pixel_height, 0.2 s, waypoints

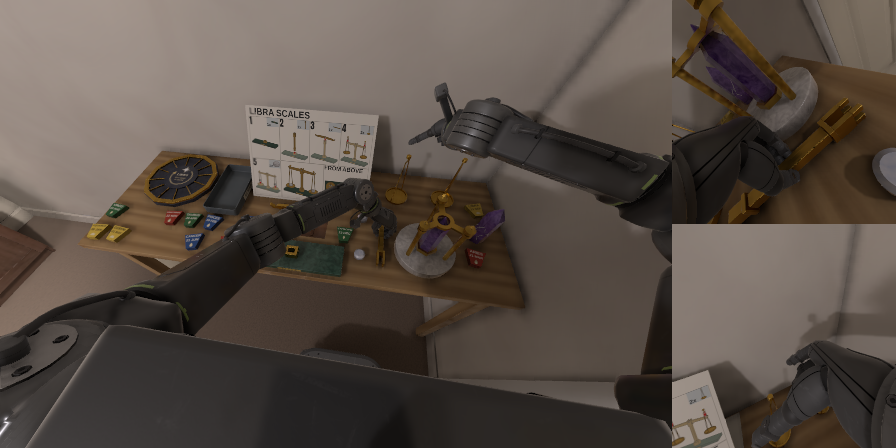R 218 322 479, -42 71 56, 80 1 59, 61, tips 13 -11 103, 13 89 104, 5 37 63, -8 33 56, -18 33 51. L 150 622 381, 0 100 0, -98 0 19, 11, tips 13 -25 104, 17 -48 105, 3 -48 105, -10 -48 102, -24 -45 91. Base. Head 8 56. Camera 638, 0 83 56, 100 0 0

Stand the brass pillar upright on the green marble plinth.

R426133316500500500499t500500500i500500500m500500501r500500500l501500500 L382231030498498498489t502480493i500512495m500504497r499502499l500500500 B500500500 E499500
